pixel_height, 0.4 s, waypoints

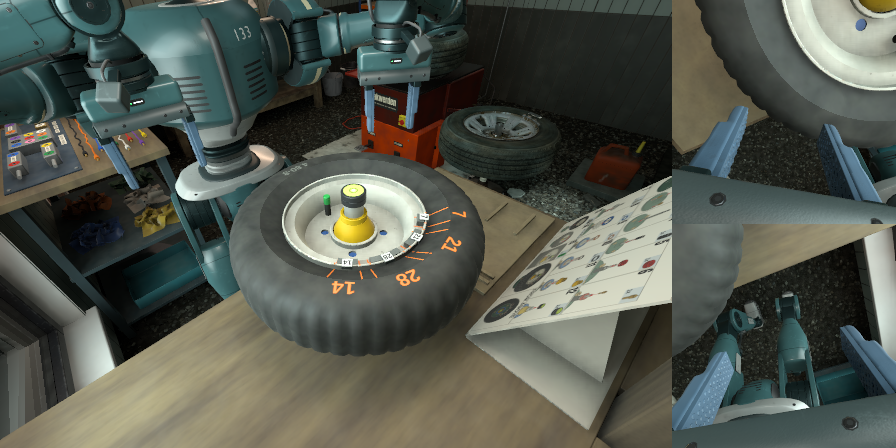R -272 236 417, 0 100 0, -83 0 -55, 90. L 84 240 547, 1 100 0, -100 1 -4, 59. Base. Camera 526, -4 66 75, 100 6 0

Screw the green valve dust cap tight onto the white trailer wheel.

done
